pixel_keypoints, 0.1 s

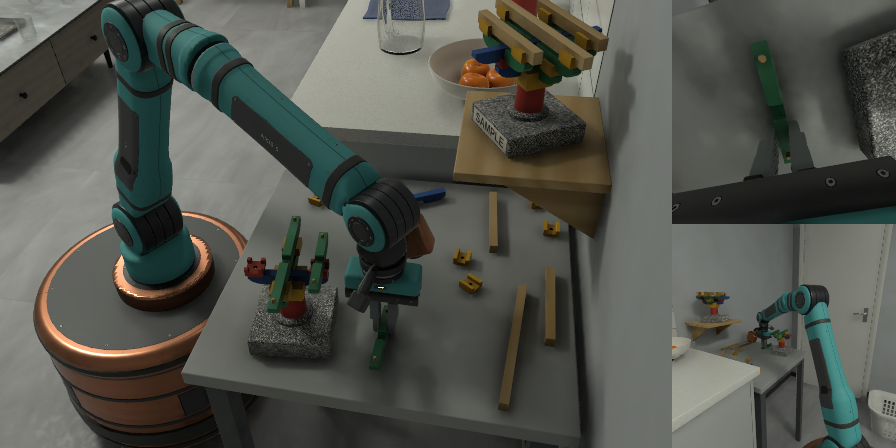R 78 160 1026, 7 77 64, -97 -10 22, 13. Base. Camera 805, -7 -77 -64

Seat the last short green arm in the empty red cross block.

R545547482552631485540629482
